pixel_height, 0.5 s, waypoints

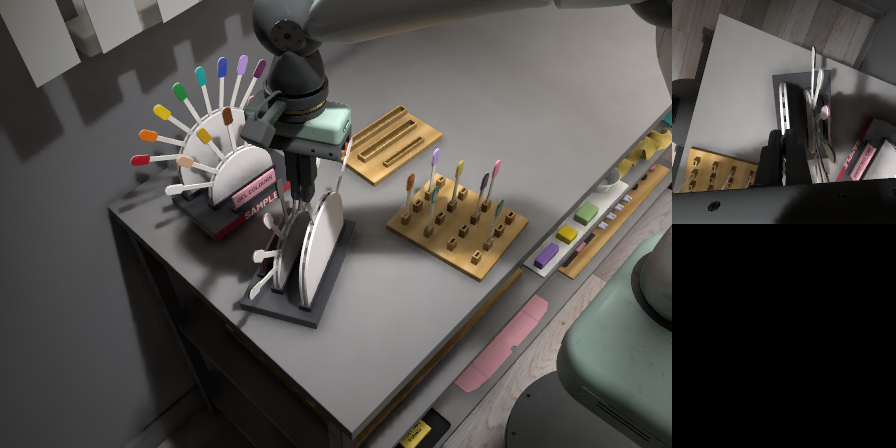R -65 556 535, -3 100 -8, -95 0 31, 3. Camera 793, -3 76 65, 100 4 0

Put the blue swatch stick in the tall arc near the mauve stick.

R303193225500500500497
